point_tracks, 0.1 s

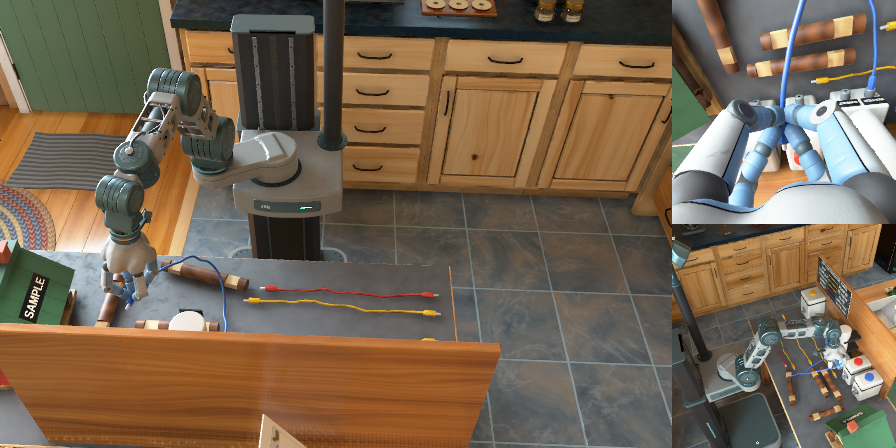R -438 145 1464, -9 76 65, 55 58 -60, 5, tips 0 -9 157, 12 0 159, 0 15 155, -16 0 155. Base. Camera 1401, 1 -68 -73
0: (127.2, 249.1, 1.386)
1: (131.2, 285.9, 1.471)
2: (135.6, 293.2, 1.456)
3: (0.000, -0.009, 0.157)
4: (0.012, 0.000, 0.159)
5: (0.000, 0.015, 0.155)
6: (-0.016, 0.000, 0.155)
base: (0.000, 0.000, 0.000)

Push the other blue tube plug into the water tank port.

0: (111.6, 260.7, 1.412)
1: (116.1, 296.7, 1.496)
2: (120.0, 302.4, 1.484)
3: (0.000, 0.021, 0.135)
4: (-0.032, 0.000, 0.120)
5: (0.000, -0.021, 0.127)
6: (0.020, 0.000, 0.127)
